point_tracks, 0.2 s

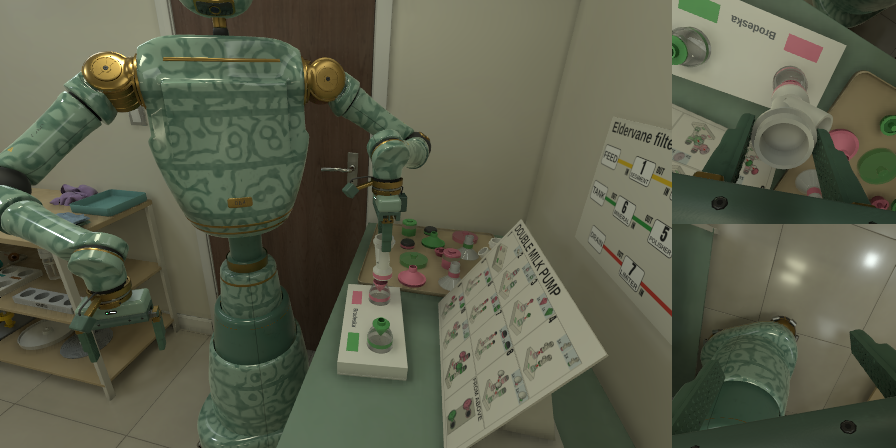R -413 248 680, 0 91 40, -96 11 -25, 110. L 114 39 802, 2 92 40, -2 -40 92, 51. Base. Camera 1366, 0 -91 -40
0: (112.0, 297.7, 0.631)
1: (163.2, 341.1, 0.696)
2: (90.6, 354.0, 0.664)
10: (385.3, 191.0, 0.755)
11: (381.2, 233.3, 0.835)
12: (385.6, 246.6, 0.770)
base: (0.000, 0.000, 0.000)

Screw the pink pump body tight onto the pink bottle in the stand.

0: (112.1, 297.6, 0.632)
1: (163.3, 341.0, 0.696)
2: (90.7, 353.9, 0.664)
10: (382.8, 195.3, 0.760)
11: (379.1, 238.0, 0.835)
12: (383.8, 249.4, 0.779)
